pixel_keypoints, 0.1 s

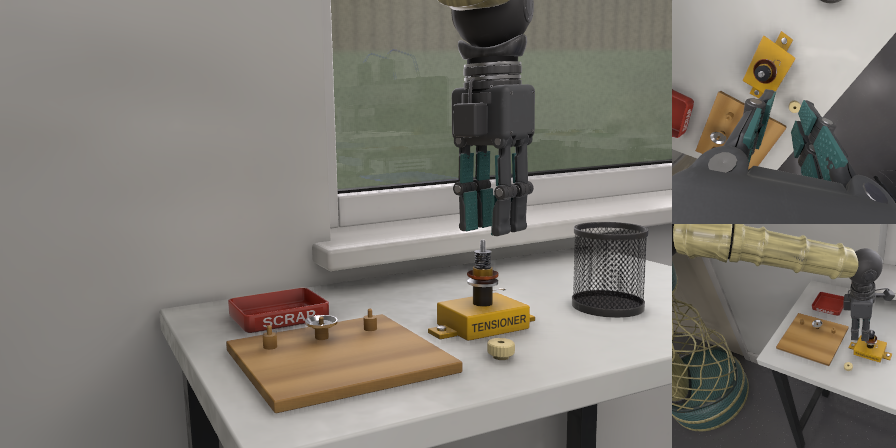R 182 -10 781, 4 98 17, 62 11 -78, 34. Base. Camera 1222, -4 -98 -18

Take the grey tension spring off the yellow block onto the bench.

R645339560628483556663489559 B500500500
